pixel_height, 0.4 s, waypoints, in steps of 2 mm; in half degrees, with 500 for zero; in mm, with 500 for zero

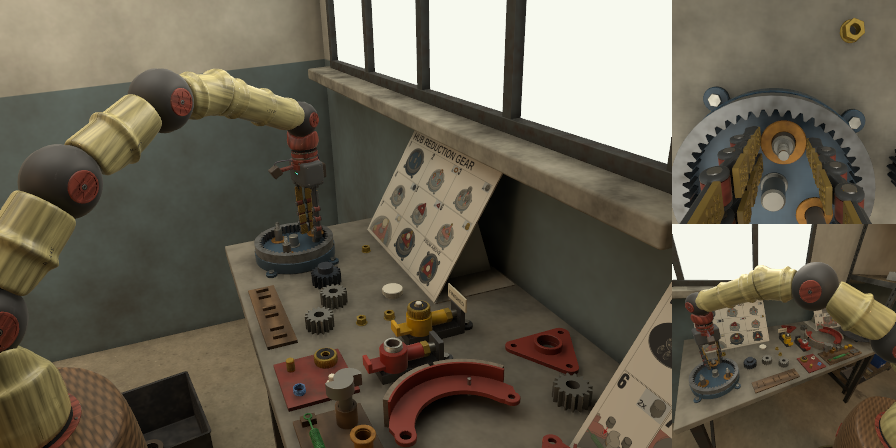R -104 561 1309, 1 100 -1, 49 -1 -87, 41. Camera 1432, -3 39 92, 100 8 0

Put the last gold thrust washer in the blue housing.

R312233426500500500494
